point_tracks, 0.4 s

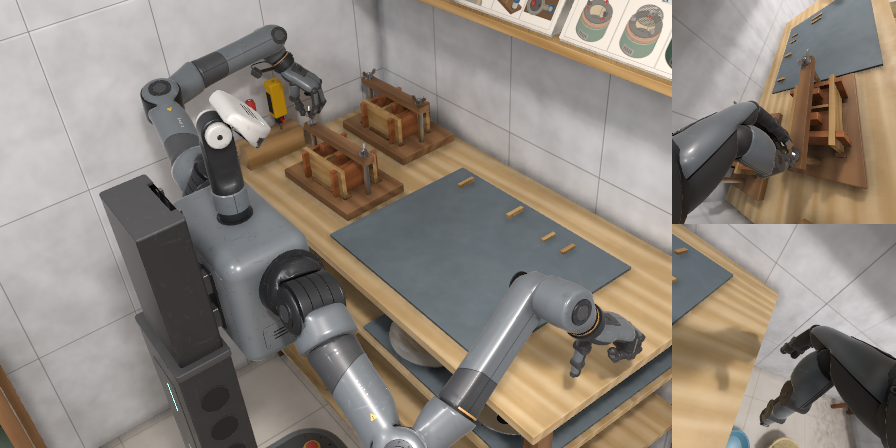R 471 238 1336, 12 79 60, 92 -31 23, 90, tips 16 -8 123, 28 97 126, 6 101 125, -13 41 67. L -76 -306 2055, 8 74 66, -96 -13 26, 10, tips 16 -33 124, 25 -59 125, 6 -60 125, -13 -42 58. Base. Camera 1163, -12 -79 -60
0: (607.7, 308.4, 1.264)
1: (574.6, 368.8, 1.323)
2: (627.1, 346.9, 1.349)
3: (0.016, -0.008, 0.123)
4: (0.028, 0.097, 0.126)
5: (0.006, 0.101, 0.125)
6: (-0.013, 0.041, 0.067)
10: (302.3, 71.9, 1.975)
11: (301.7, 110.1, 2.059)
12: (312.2, 111.1, 2.051)
13: (0.016, -0.033, 0.124)
14: (0.025, -0.059, 0.125)
15: (0.006, -0.060, 0.125)
16: (-0.013, -0.042, 0.058)
base: (0.000, 0.000, 0.000)

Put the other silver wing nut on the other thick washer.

0: (607.8, 308.3, 1.265)
1: (574.5, 368.8, 1.323)
2: (627.2, 346.9, 1.349)
4: (0.029, 0.101, 0.125)
6: (-0.013, 0.040, 0.066)
10: (303.4, 72.9, 1.975)
11: (303.8, 110.8, 2.058)
12: (310.7, 111.7, 2.053)
13: (0.016, -0.041, 0.122)
14: (0.025, -0.055, 0.124)
15: (0.006, -0.056, 0.124)
16: (-0.013, -0.042, 0.059)
